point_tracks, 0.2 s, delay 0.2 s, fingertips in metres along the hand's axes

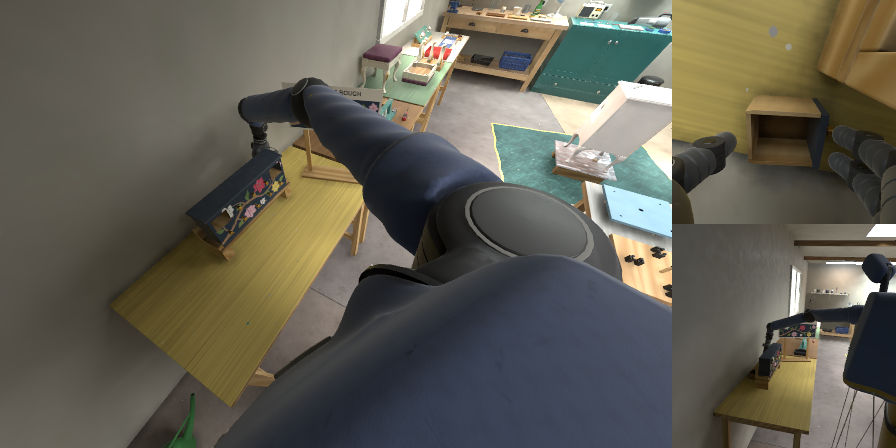R -388 -289 1197, -18 56 81, -30 76 -58, 98, tips 0 -61 177, 15 60 178, -15 60 178. Base. Camera 859, 0 -60 -80
0: (260.4, 150.6, 1.100)
1: (267.6, 162.4, 1.232)
2: (256.9, 176.0, 1.163)
3 thumb: (0.000, -0.061, 0.177)
4 index: (0.015, 0.060, 0.178)
5 middle: (-0.015, 0.060, 0.178)
base: (0.000, 0.000, 0.000)

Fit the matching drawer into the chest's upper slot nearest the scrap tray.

0: (261.4, 154.1, 1.117)
1: (268.1, 165.6, 1.247)
2: (258.1, 178.6, 1.181)
3 thumb: (0.000, -0.056, 0.177)
4 index: (0.015, 0.058, 0.178)
5 middle: (-0.015, 0.058, 0.178)
base: (0.000, 0.000, -0.001)
